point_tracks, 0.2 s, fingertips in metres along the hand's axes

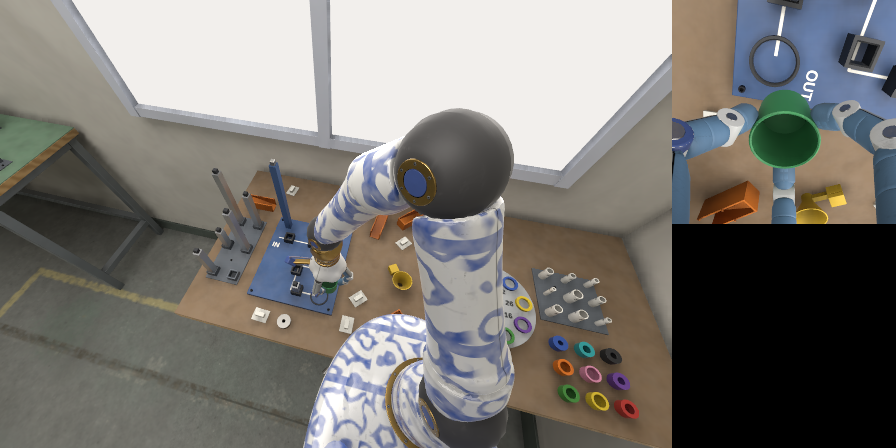R -20 158 743, 0 56 83, 54 -70 47, 44, tips 0 -29 146, 26 15 146, -26 15 146. Base. Camera 813, 0 -57 -82
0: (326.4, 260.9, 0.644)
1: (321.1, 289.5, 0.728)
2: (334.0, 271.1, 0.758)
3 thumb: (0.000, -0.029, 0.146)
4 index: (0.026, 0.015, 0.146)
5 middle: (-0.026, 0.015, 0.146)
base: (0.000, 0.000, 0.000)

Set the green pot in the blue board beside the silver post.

0: (316.6, 268.3, 0.657)
1: (313.7, 293.3, 0.745)
2: (323.8, 279.4, 0.768)
3 thumb: (0.000, -0.023, 0.145)
4 index: (0.019, 0.011, 0.144)
5 middle: (-0.020, 0.011, 0.143)
